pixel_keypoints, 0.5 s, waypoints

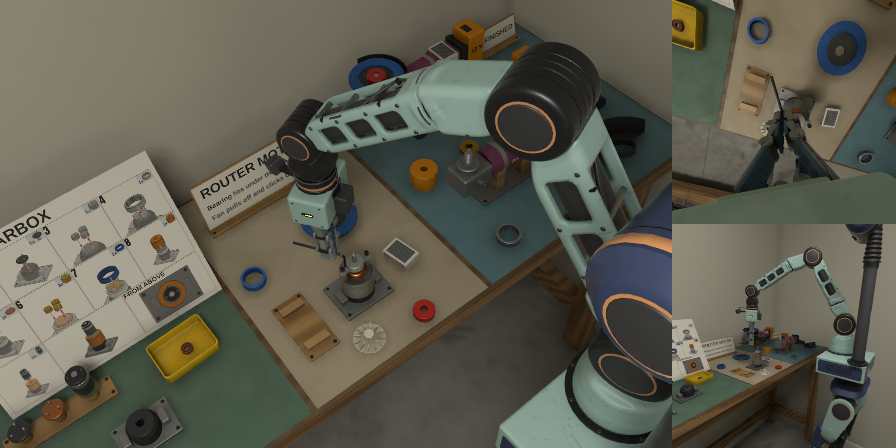R -11 40 1180, 10 59 80, 34 -78 53, 2. Base. Camera 1118, -10 -60 -80

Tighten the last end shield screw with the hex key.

R504459499514531500509521498 B500500500
